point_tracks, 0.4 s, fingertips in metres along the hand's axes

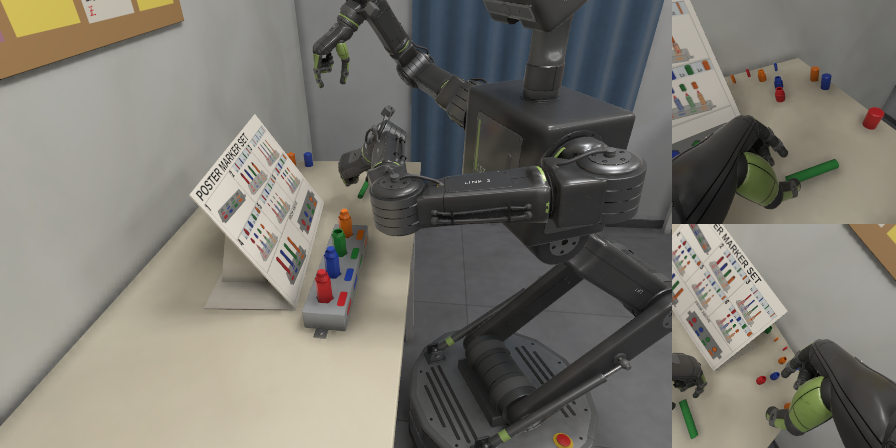R -11 -376 1147, 7 84 54, -95 22 -20, 27, tips 15 18 125, 15 76 126, 7 44 74, -10 40 66, -21 39 60. L 63 -126 1195, 21 46 86, 96 8 -28, 18, tips 15 -23 124, 15 -70 125, 7 -43 74, -10 -40 66, -21 -39 60. Base. Camera 599, -8 -84 -53
0: (326.9, 30.6, 1.082)
1: (339.3, 78.5, 1.152)
2: (322.2, 81.2, 1.142)
3 thumb: (0.015, 0.018, 0.125)
4 index: (0.015, 0.076, 0.126)
5 middle: (0.007, 0.044, 0.074)
6 ring: (-0.010, 0.040, 0.066)
7 little: (-0.021, 0.039, 0.060)
10: (350.2, 150.1, 1.092)
11: (365.0, 177.2, 1.190)
12: (351.4, 176.4, 1.200)
13 thumb: (0.015, -0.023, 0.124)
14 index: (0.015, -0.070, 0.125)
15 middle: (0.007, -0.043, 0.074)
16 ring: (-0.010, -0.040, 0.066)
17 little: (-0.021, -0.039, 0.060)
base: (0.000, 0.000, 0.000)

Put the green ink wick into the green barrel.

0: (326.9, 30.7, 1.082)
1: (339.3, 78.5, 1.152)
2: (322.2, 81.3, 1.142)
7 little: (-0.021, 0.040, 0.060)
10: (351.0, 163.5, 1.111)
11: (364.1, 189.0, 1.210)
12: (353.5, 188.3, 1.218)
13 thumb: (0.015, -0.029, 0.124)
14 index: (0.015, -0.066, 0.125)
